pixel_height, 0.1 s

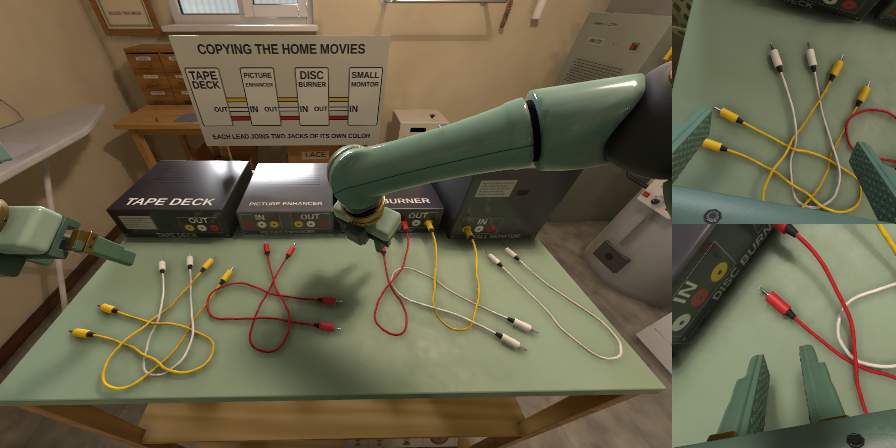R 75 378 373, 23 93 30, 79 1 -62, 26. L -366 282 247, 1 90 43, 100 -1 -1, 110. Base. Head 0 41. Camera 453, 0 66 75, 100 0 0

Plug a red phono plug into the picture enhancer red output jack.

R355253074496528504500 L083256171500500500500 B500500500
